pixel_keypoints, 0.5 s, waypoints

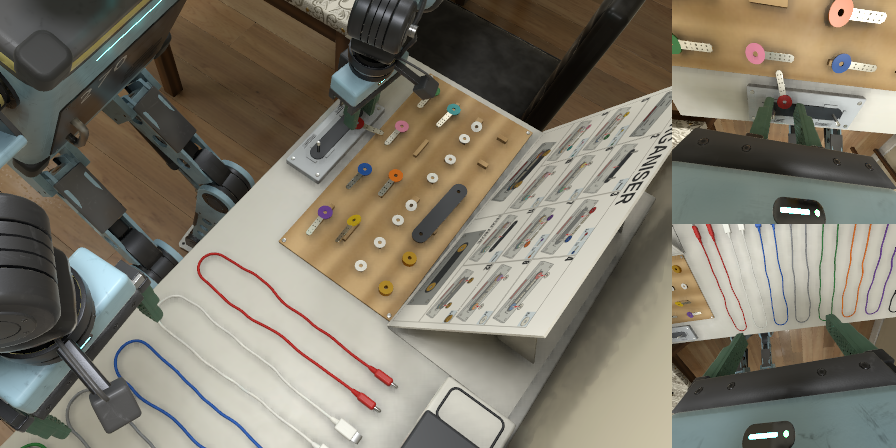R -201 122 541, -2 46 89, -53 75 -39, 110. L 36 -171 965, -10 41 91, -69 63 -36, 29. Base. Camera 813, 2 -46 -89

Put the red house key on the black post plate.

R216642501317620501216807499 L538277512513359512530328513 B501500500
